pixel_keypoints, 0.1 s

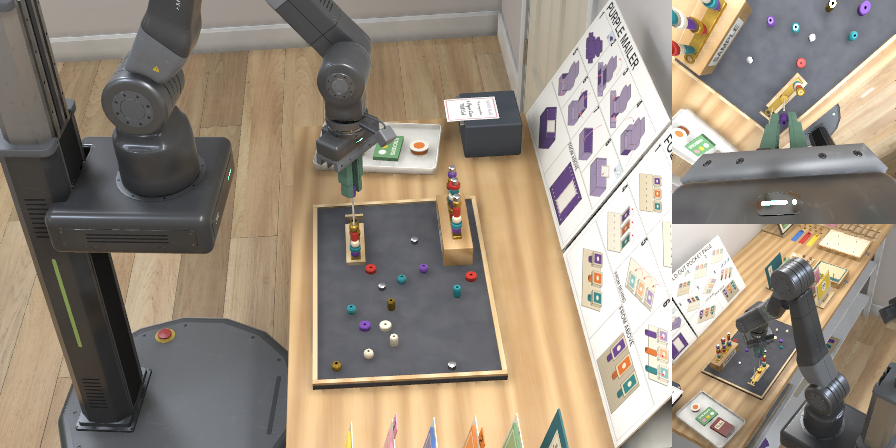R 26 -63 1807, 6 77 64, -64 52 -56, 12. Camera 1244, -6 -77 -64

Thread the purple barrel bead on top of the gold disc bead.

R511362503518444501510453505
